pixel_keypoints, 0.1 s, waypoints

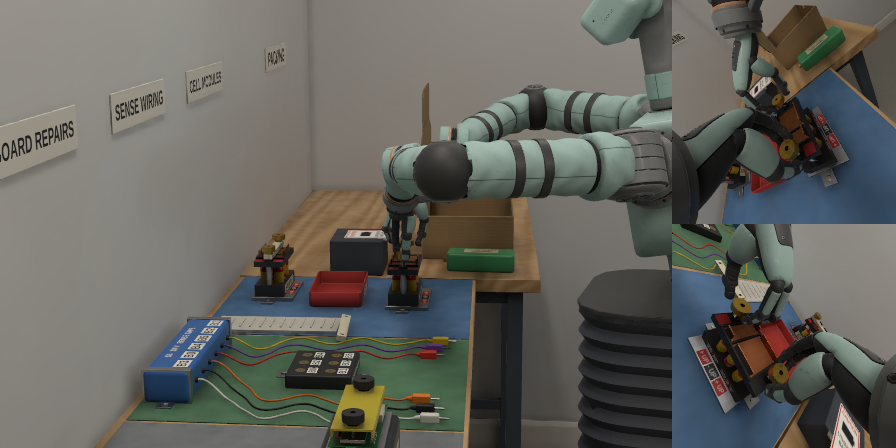R 138 34 2156, 3 98 21, -98 7 -20, 29, tips 12 19 104, 19 61 105, 5 60 105. L 123 55 2051, 2 98 20, 12 20 -97, 28, tips 12 -19 104, 20 -60 105, 5 -60 105. Base. Camera 588, -2 -98 -21

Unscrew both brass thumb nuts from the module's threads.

R569432500580524495559524505t500503500i501496500m501497500 L565446501562546503568539499t501497501i500505500m500504501 B500500500
